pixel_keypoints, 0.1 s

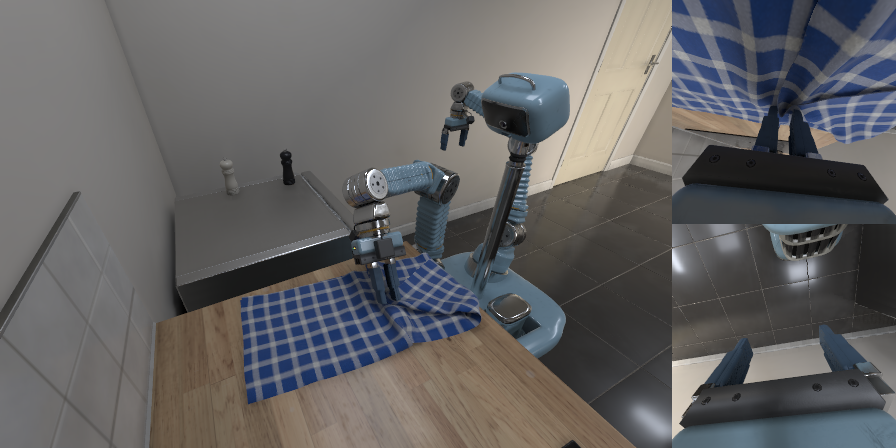R 522 -351 1359, 4 83 55, -91 25 -33, 94. L 105 145 614, 20 98 -7, 96 -18 22, 19. Camera 1405, -4 -83 -55

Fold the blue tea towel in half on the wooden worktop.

R620340500 L538519500558603498544608502
